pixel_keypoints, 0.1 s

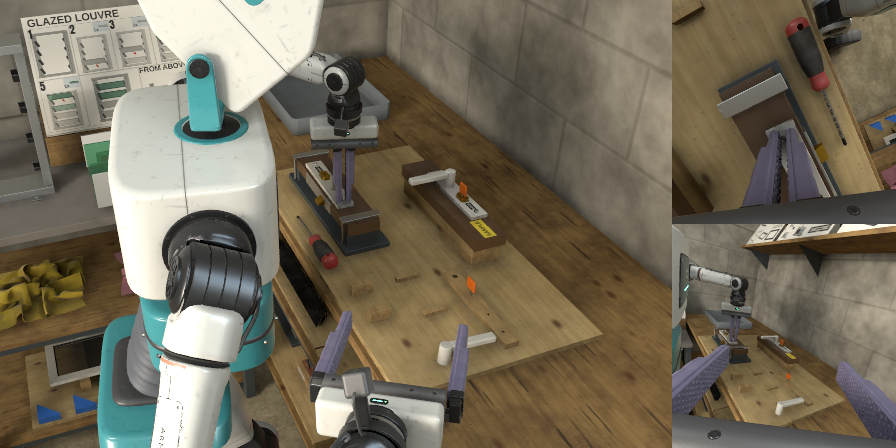R 80 128 927, 23 -48 85, 97 9 -22, 128. L 15 -60 1587, 0 83 56, -100 4 -7, 8. Base. Camera 933, 0 -83 -56

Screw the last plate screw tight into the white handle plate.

R547758500506647501628670500 L507377500502453503511456498 B500500500
